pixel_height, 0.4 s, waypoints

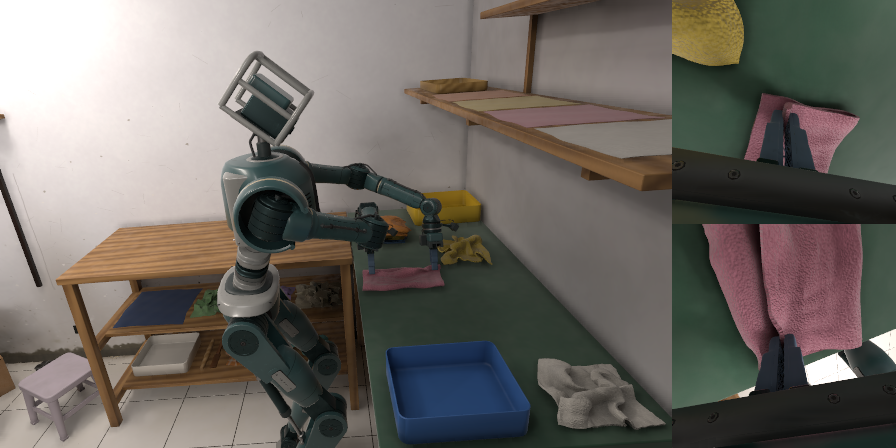R 77 694 1320, 0 95 -30, 1 -30 -95, 3. L 296 695 1323, 0 96 -30, 1 -30 -95, 4. Base. Camera 723, -3 36 93, 100 7 0

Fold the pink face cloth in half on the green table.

R370269028505501501510 L433265027504500500515 B500500500
